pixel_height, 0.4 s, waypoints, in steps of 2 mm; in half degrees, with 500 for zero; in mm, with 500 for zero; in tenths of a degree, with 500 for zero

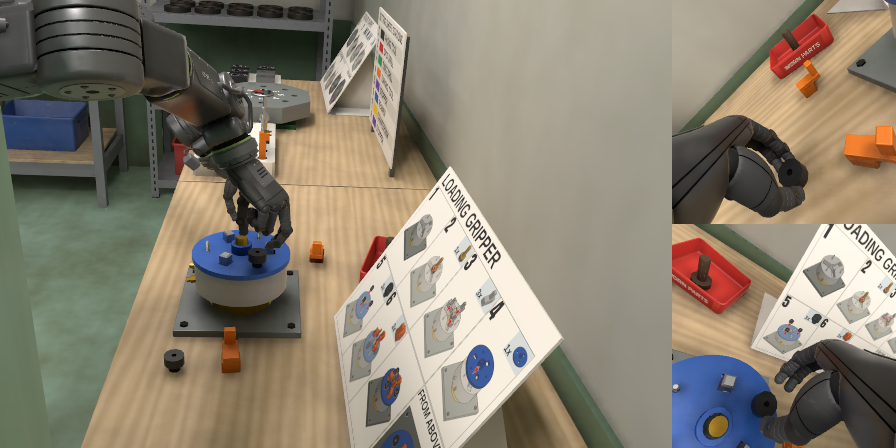R -83 439 872, -16 99 6, 93 17 -33, 34, tips 13 16 104, 20 63 105, 5 63 105, -9 34 56, -18 33 50. L -138 542 1152, 0 100 0, -100 0 -7, 21, tips 12 -22 104, 20 -57 105, 5 -55 104, -8 -34 49, -18 -33 44. Base. Camera 1447, 3 43 90, 100 -7 0

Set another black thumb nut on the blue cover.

R258233504500501500501t500500500i500500500m500500500r500501499l500500500 L244207461500500500485t502485496i499509498m500504499r500499499l500499499 B500500501
